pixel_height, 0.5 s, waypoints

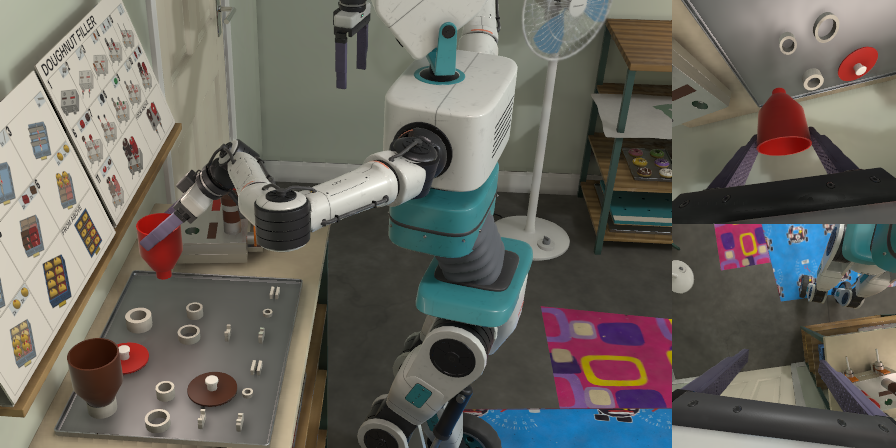R 44 830 2086, 0 100 0, -37 0 -93, 128. L -355 948 1531, -69 71 16, -22 0 -98, 86. Base. Camera 1128, 0 52 85, 100 -1 0

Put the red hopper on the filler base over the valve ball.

R351073297500500500500 L175193191500500500490 B500500500
